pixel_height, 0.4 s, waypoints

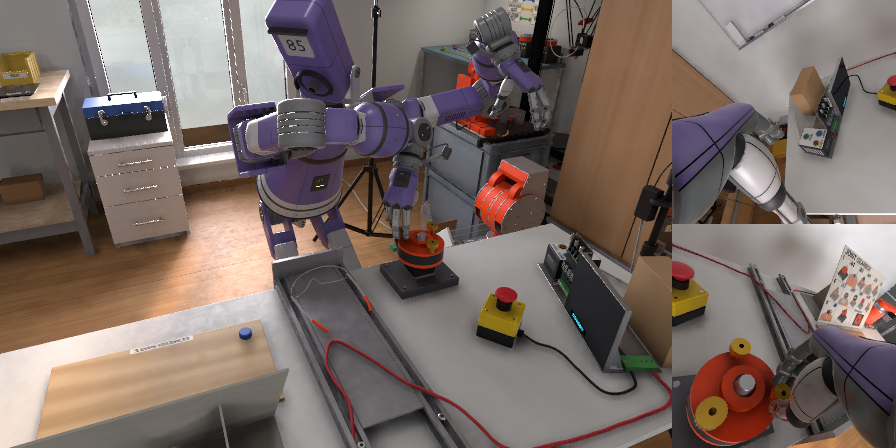R 148 556 929, 0 100 0, -35 0 -94, 17, tips 15 30 124, 25 60 125, 7 63 125, -11 43 56. L 427 353 1104, 0 100 0, -69 0 72, 96, tips 15 12 123, 21 -106 124, 4 -106 125, -13 -107 122. Base. Camera 688, -1 50 87, 100 1 0

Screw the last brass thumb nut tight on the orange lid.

R402229133500501500498t500499500i500501500m500500500r500500500 B500500500
